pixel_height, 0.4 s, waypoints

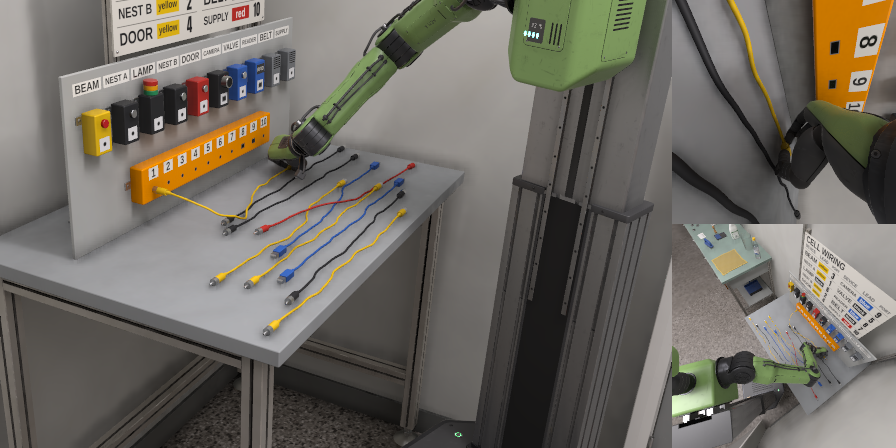R -69 668 1865, 26 69 67, -89 -9 44, 1, tips 17 35 106, 18 60 108, 7 44 64, -10 42 57. Base. Camera 676, 2 40 92, 100 -6 0

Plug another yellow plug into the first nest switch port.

R296150066515489490499t502509495i502489495m500501498r500501499 B500500500
